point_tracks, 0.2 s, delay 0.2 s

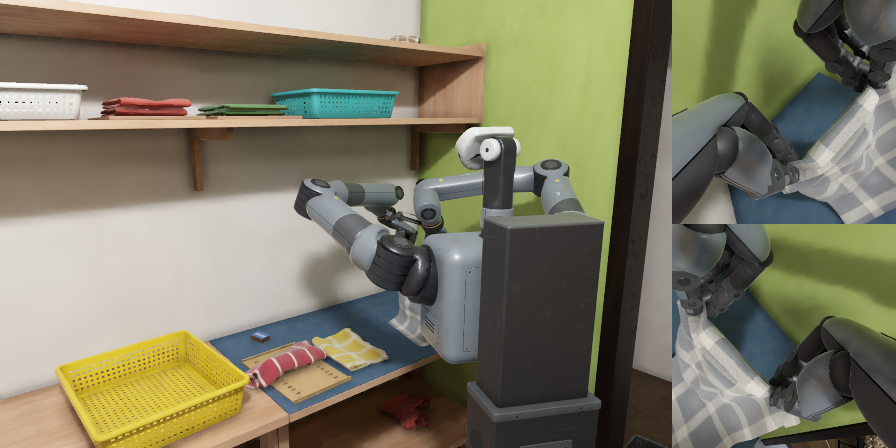R 305 119 1488, 0 98 20, 58 -16 79, 0, tips 16 36 124, 24 50 125, 6 50 124, -13 47 121. L 228 103 1584, 1 98 20, -91 9 -40, 0, tips 17 -36 124, 24 -51 125, 6 -50 125, -13 -48 121. Base. Camera 663, -2 -98 -20
0: (434.9, 223.5, 1.464)
1: (432.1, 262.2, 1.480)
2: (434.8, 260.7, 1.496)
3: (0.016, 0.036, 0.124)
4: (0.024, 0.050, 0.125)
5: (0.006, 0.050, 0.124)
6: (-0.013, 0.047, 0.121)
10: (405.0, 218.6, 1.561)
11: (401.8, 254.8, 1.580)
12: (407.0, 254.1, 1.588)
13: (0.017, -0.036, 0.124)
14: (0.024, -0.051, 0.125)
15: (0.006, -0.050, 0.125)
16: (-0.013, -0.048, 0.121)
base: (0.000, 0.000, 0.000)

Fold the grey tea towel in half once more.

0: (440.0, 231.5, 1.483)
1: (439.4, 269.1, 1.506)
2: (442.0, 267.1, 1.522)
3: (0.019, 0.059, 0.116)
4: (0.023, 0.037, 0.120)
5: (0.006, 0.046, 0.122)
10: (410.4, 226.2, 1.580)
11: (409.2, 261.5, 1.606)
12: (414.3, 260.3, 1.613)
13: (0.019, -0.056, 0.116)
14: (0.023, -0.038, 0.119)
15: (0.006, -0.043, 0.121)
16: (-0.012, -0.048, 0.121)
